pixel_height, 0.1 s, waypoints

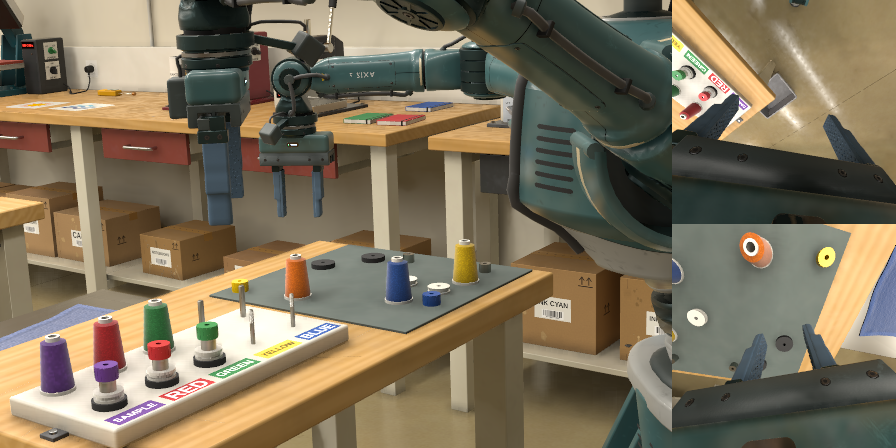R -75 364 1730, -1 100 0, -98 -1 21, 47. L -111 199 1013, 0 100 0, 0 0 -100, 110. Base. Camera 479, -1 22 98, 100 5 0

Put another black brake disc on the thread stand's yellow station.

R319231062500494500500 L226197280 B500500500
